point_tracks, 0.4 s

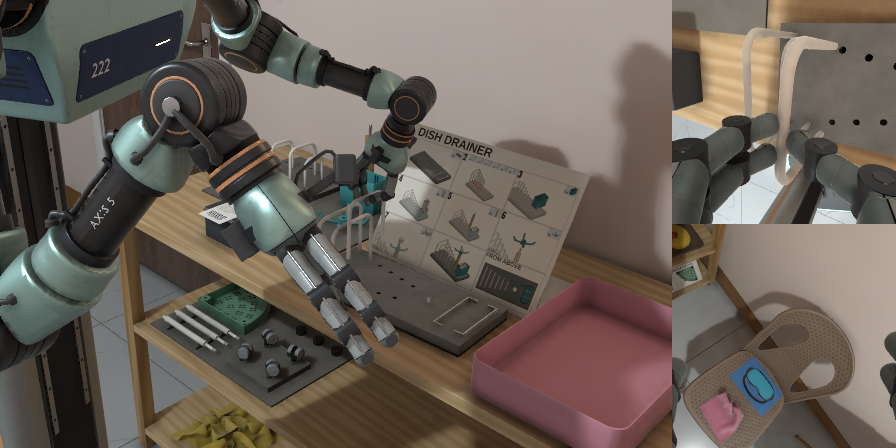R 16 89 680, 57 82 6, 14 -3 -99, 126, tips 0 -75 146, 12 74 147, -12 74 147. L 58 -55 1558, -33 70 64, 67 65 -36, 3, tips 0 10 145, 12 -11 147, -12 -11 146. Base. Camera 1606, 1 -90 -43
0: (273.1, 211.9, 0.673)
1: (341.7, 319.2, 0.753)
2: (369.5, 337.1, 0.608)
3: (0.000, -0.075, 0.146)
4: (0.012, 0.074, 0.147)
5: (-0.012, 0.074, 0.147)
10: (387.9, 148.3, 1.482)
11: (368.9, 198.5, 1.554)
12: (360.7, 190.8, 1.563)
13: (0.000, 0.010, 0.145)
14: (0.012, -0.011, 0.147)
15: (-0.012, -0.011, 0.146)
base: (0.000, 0.000, 0.000)

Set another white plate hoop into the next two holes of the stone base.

0: (274.8, 213.7, 0.672)
1: (343.3, 321.0, 0.752)
2: (371.5, 339.4, 0.607)
10: (388.4, 163.6, 1.476)
11: (368.2, 210.6, 1.553)
12: (361.1, 203.9, 1.559)
13: (0.000, 0.001, 0.142)
14: (0.012, -0.003, 0.144)
15: (-0.012, -0.006, 0.144)
